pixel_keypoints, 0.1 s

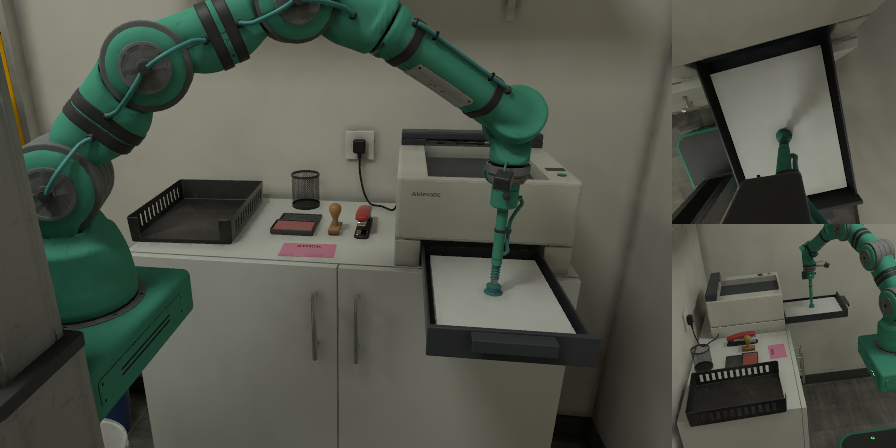R 281 121 902, 0 94 35, 98 7 -20, 0. Camera 1266, 0 -94 -35

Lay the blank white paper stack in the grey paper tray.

R662507502637598506672603497
